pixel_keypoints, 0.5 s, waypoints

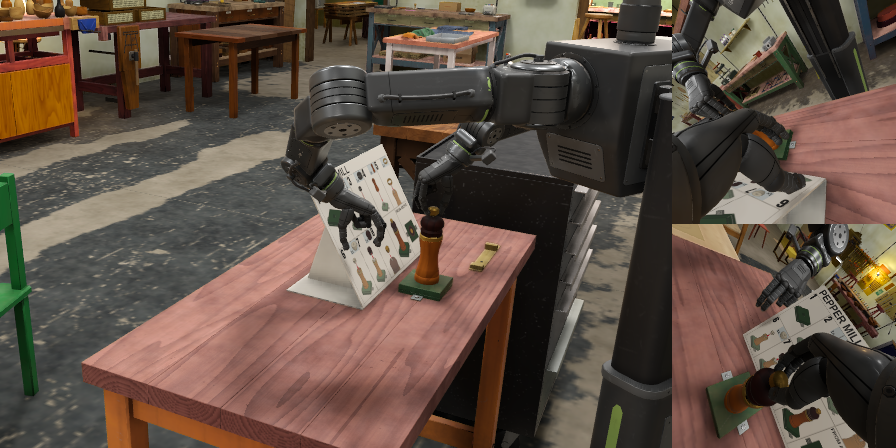R 206 -31 1580, -3 94 34, -99 2 -13, 17, tips 11 22 105, 20 52 105, 5 52 105, -8 36 47, -18 35 43. L 51 37 1477, 8 95 31, -98 14 -17, 50, tips 12 -8 105, 20 -70 105, 5 -71 105, -8 -34 56, -18 -33 51. Base. Camera 690, 4 -94 -34

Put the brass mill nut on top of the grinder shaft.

R599395500599478497590476503t503515496i499495498m499490496r500500500l500500501 L520440500506530500542522500t500500500i500501500m500500500r500500500l500500500 B500500500
